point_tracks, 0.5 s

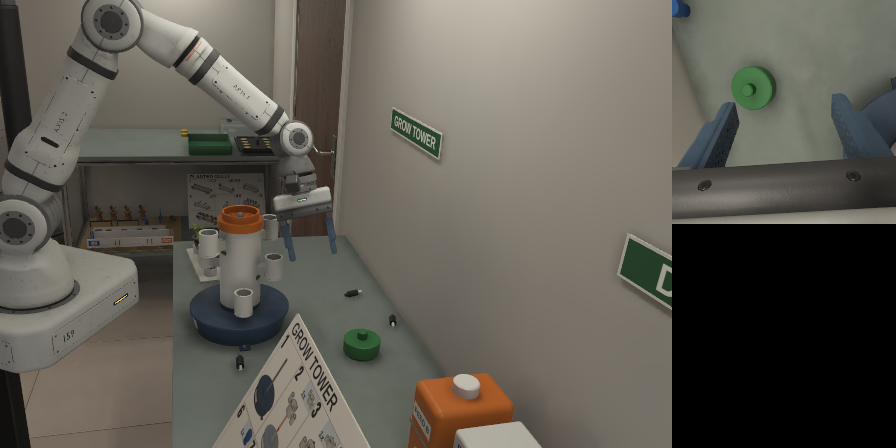R -47 54 1170, 18 98 12, -98 18 0, 73. Base. Camera 1509, 6 -93 -36
0: (300.3, 191.2, 1.155)
1: (334.5, 245.8, 1.169)
2: (289.0, 254.4, 1.170)
base: (0.000, 0.000, 0.000)

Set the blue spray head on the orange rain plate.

0: (335.0, 218.1, 1.124)
1: (363.1, 276.9, 1.135)
2: (323.6, 277.8, 1.164)
